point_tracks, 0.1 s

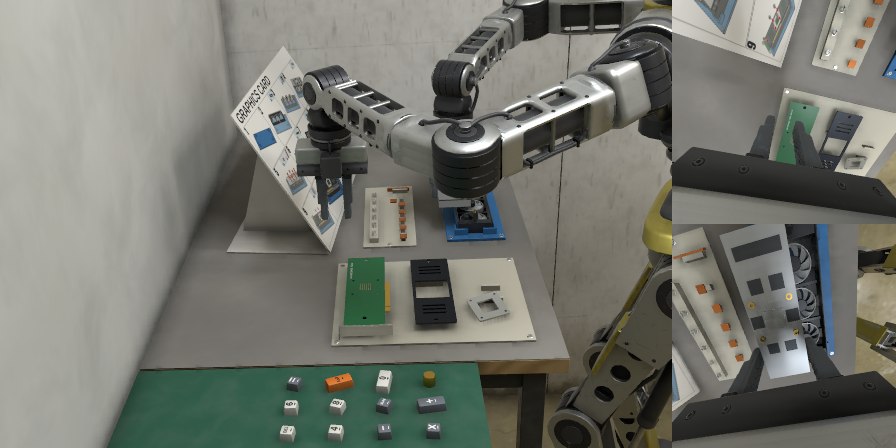R 214 -64 1500, 7 89 46, 100 -4 -7, 57. L 1 -22 1346, 7 88 47, 100 -4 -8, 27. Base. Camera 722, -7 -89 -46
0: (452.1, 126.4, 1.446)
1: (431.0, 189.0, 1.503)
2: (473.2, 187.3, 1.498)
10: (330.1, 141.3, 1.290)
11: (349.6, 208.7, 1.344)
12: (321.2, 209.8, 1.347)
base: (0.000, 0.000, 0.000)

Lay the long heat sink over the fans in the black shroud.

0: (452.6, 133.5, 1.452)
1: (434.3, 195.4, 1.509)
2: (470.6, 194.0, 1.505)
